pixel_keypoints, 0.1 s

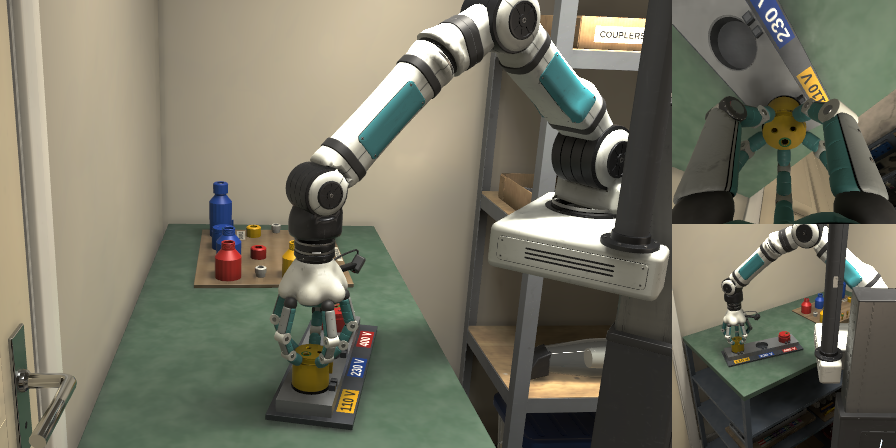R -37 192 1116, -4 96 27, -12 27 -96, 45, tips 0 -31 145, 29 -10 145, 18 25 145, -18 24 145, -28 -10 145. Base. Camera 581, 4 -96 -27

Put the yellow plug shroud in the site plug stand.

R477581501477681495472702508t500522488i469510481m481474481r519475482l530510481 B500500500
